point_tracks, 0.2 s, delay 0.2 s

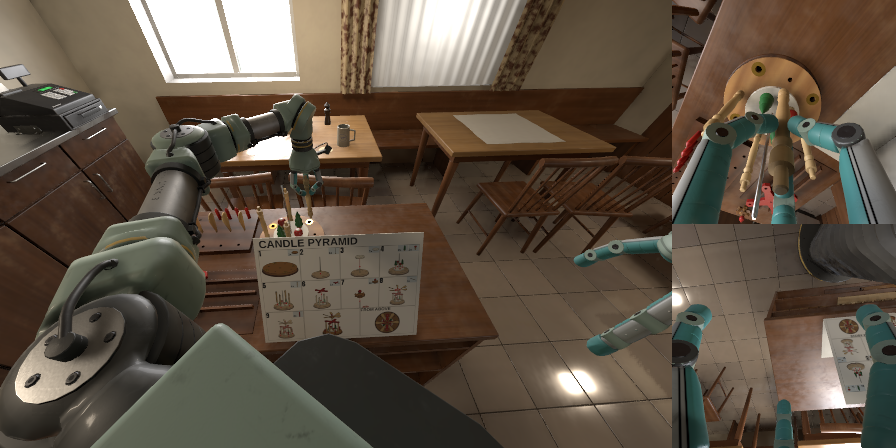R 376 111 282, 0 72 70, -84 -37 39, 142, tips 0 -82 147, 71 41 147, -71 41 147. L -94 -111 741, 0 71 70, 94 24 -25, 13, tips 0 13 145, 13 -7 146, -13 -7 145. Base. Head 33 44. Camera 668, 0 -72 -70
0: (759.5, 251.5, 0.198)
1: (732.0, 349.6, 0.250)
2: (554.9, 280.9, 0.313)
3: (0.000, -0.082, 0.147)
4: (0.071, 0.041, 0.147)
5: (-0.071, 0.041, 0.147)
10: (302.8, 155.9, 0.657)
11: (311.1, 190.4, 0.737)
12: (302.1, 188.4, 0.745)
13: (0.000, 0.013, 0.145)
14: (0.013, -0.007, 0.146)
15: (-0.013, -0.007, 0.145)
base: (0.000, 0.000, 0.000)
head: (0.568, 0.769)

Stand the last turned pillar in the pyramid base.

0: (759.0, 251.4, 0.198)
1: (731.8, 349.5, 0.251)
2: (554.7, 280.9, 0.313)
10: (308.1, 176.9, 0.697)
11: (313.8, 206.9, 0.779)
12: (308.5, 205.7, 0.784)
13: (0.000, 0.006, 0.141)
14: (0.001, -0.001, 0.139)
15: (-0.001, -0.001, 0.139)
head: (0.569, 0.769)
